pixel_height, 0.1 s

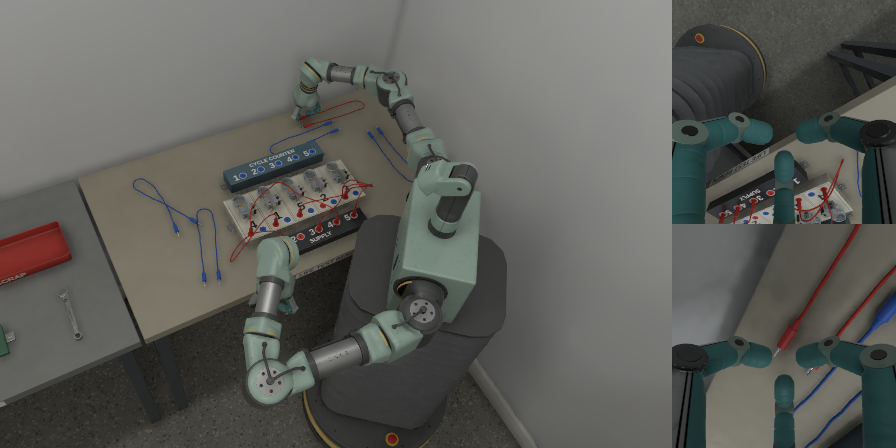R 48 1502 1527, -9 98 16, 49 19 -85, 24, tips 0 -20 132, 17 10 133, -17 10 132. L -3 1354 691, 0 100 0, -91 0 -42, 24, tips 0 20 133, 17 -10 132, -17 -10 133. Base. Camera 1540, 9 81 57, 99 -11 0

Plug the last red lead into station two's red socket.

R303117009500500500501t500500500i501500500m500500500 L273302186500500500501t500500500i500500501m500500500 B500500500
